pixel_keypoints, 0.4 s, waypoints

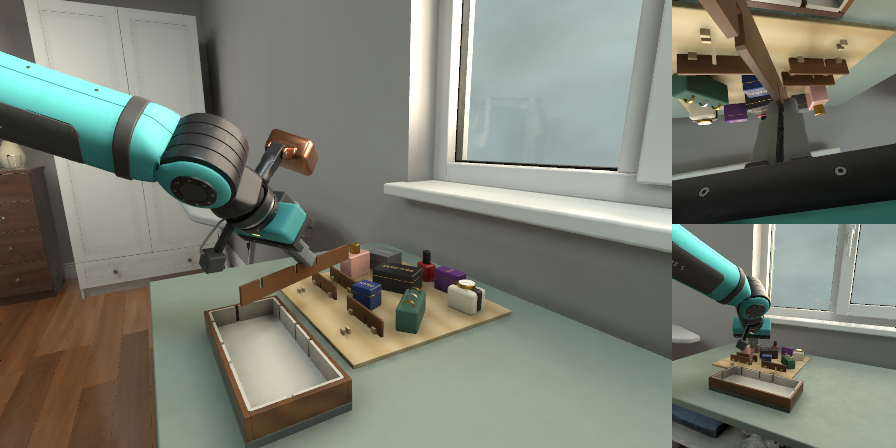R -49 52 570, 44 54 72, -81 -12 58, 3. Camera 297, -3 -97 -23

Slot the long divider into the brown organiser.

R395477516460554452456548458
